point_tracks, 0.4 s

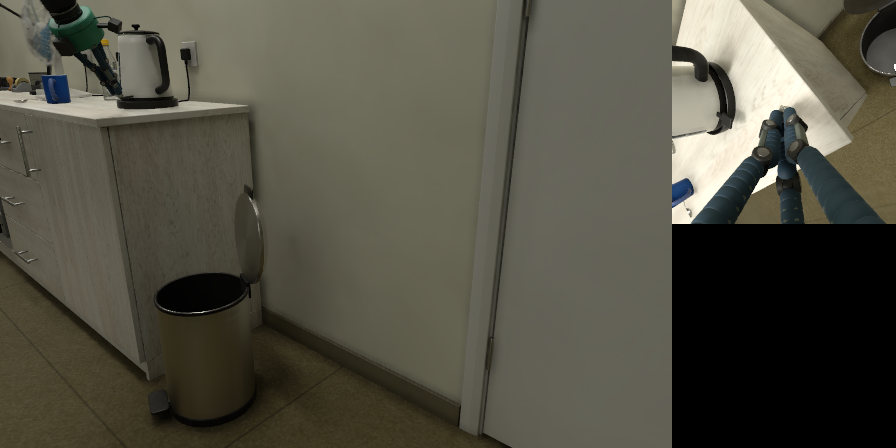R -569 -349 1223, 17 60 78, 72 47 -51, 4. Camera 924, -1 -95 -32
0: (88.1, 46.7, 1.129)
1: (112.6, 86.5, 1.229)
2: (117.1, 89.5, 1.217)

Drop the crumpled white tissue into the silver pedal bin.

0: (89.7, 46.7, 1.122)
1: (114.7, 87.0, 1.221)
2: (118.6, 89.4, 1.211)
